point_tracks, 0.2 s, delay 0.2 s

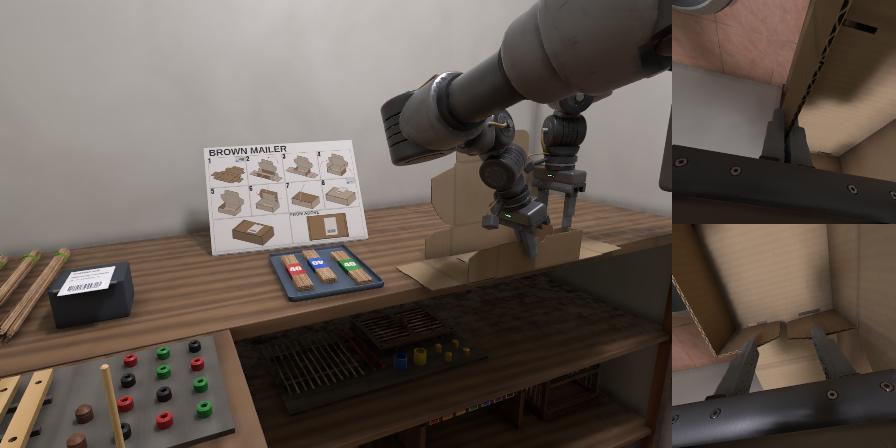R 525 -13 1034, 3 96 27, -38 -24 89, 61. L 415 57 918, 43 81 39, -38 -23 89, 3. Base. Camera 362, -4 -96 -26
0: (558.4, 168.1, 1.001)
1: (567.4, 221.7, 0.998)
2: (539.5, 214.0, 1.070)
10: (514.0, 202.8, 0.871)
11: (524.6, 248.0, 0.929)
12: (532.9, 251.1, 0.908)
base: (0.000, 0.000, 0.000)

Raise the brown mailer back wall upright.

0: (558.4, 173.4, 1.005)
1: (568.4, 226.8, 0.999)
2: (539.8, 219.1, 1.073)
10: (514.1, 203.0, 0.874)
11: (521.7, 247.3, 0.938)
12: (536.2, 252.5, 0.902)
